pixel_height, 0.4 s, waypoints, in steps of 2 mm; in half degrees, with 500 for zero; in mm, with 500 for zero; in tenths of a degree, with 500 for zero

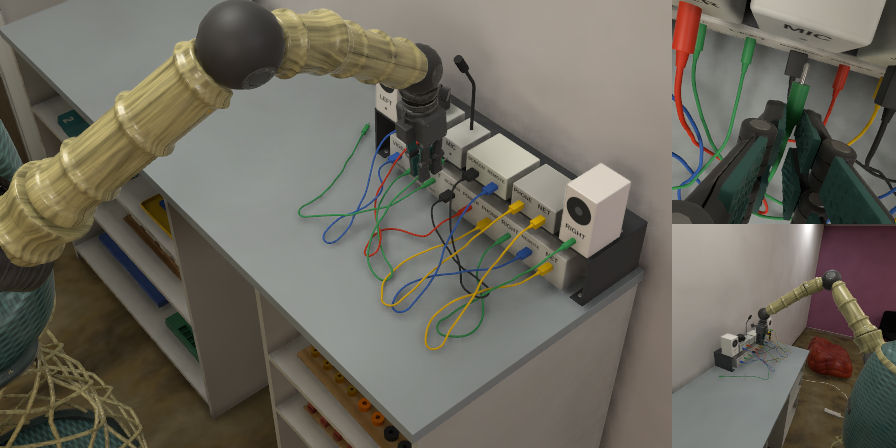R 115 1201 1430, 9 99 7, 60 0 -80, 10. Base. Camera 2202, -3 68 73, 100 4 0

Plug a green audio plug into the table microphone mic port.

R425162500501501500490 B500500500
